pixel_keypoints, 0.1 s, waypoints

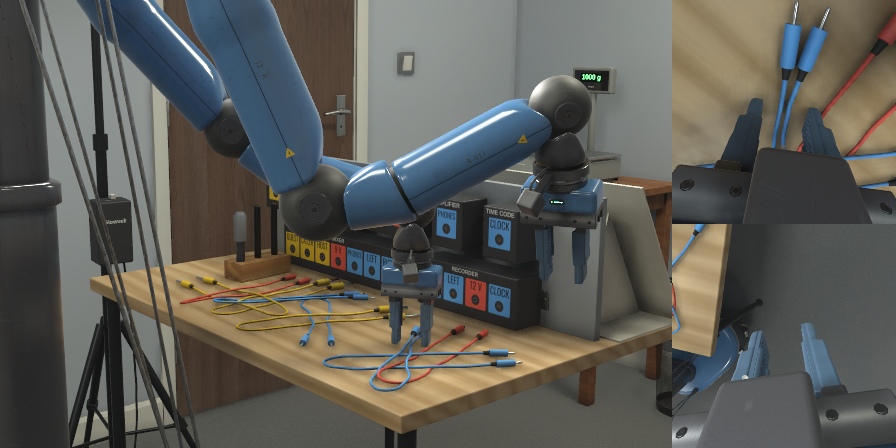R 298 60 1226, 12 91 41, 89 8 -44, 34. L 127 190 1584, 0 98 19, 95 6 -29, 40. Base. Camera 500, 0 -98 -19

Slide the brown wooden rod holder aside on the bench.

R723441499704563500745570500 L575537497591642496556638497 B500500500
